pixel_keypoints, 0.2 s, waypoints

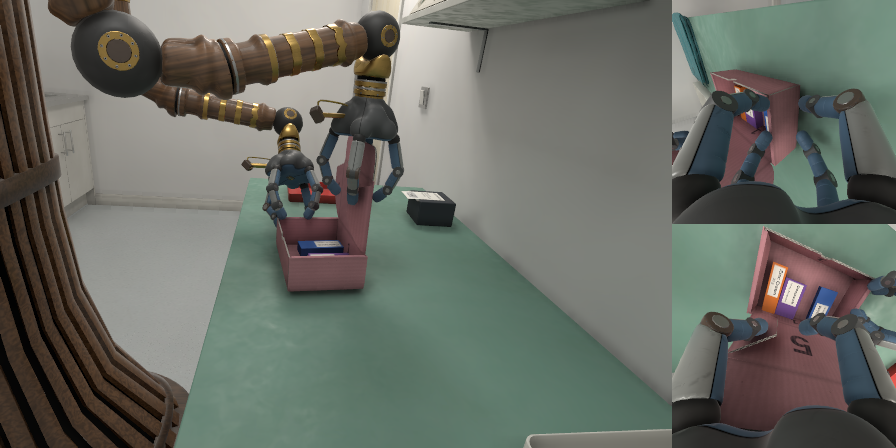R 42 -69 807, -11 93 35, 21 -32 92, 66, tips 0 -44 179, 42 0 179, -1 41 179, -42 0 179. L -104 -16 978, 9 92 -39, -84 28 46, 63, tips 0 42 179, 41 0 179, -1 -41 178, -42 0 179. Base. Camera 1266, 9 -93 -36

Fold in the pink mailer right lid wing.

R529357513521454517521438510t500504499i500500500m501500500r500500500 L453429499443500500468487503i497507500m494503499r501501500 B500500500
